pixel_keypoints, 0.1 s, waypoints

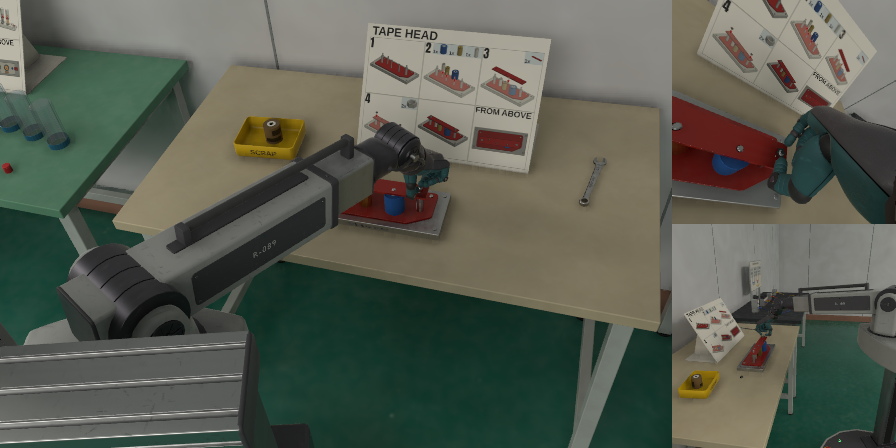R 181 -73 1411, 9 71 70, 58 -61 54, 6, tips 17 30 104, 18 65 105, 6 36 87, -8 31 78, -18 32 70. Base. Camera 1058, -10 -70 -71

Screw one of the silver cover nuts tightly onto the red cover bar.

R584379501585448501582440501t500500500i500499500m499500500r500500499l500500501 B500500500
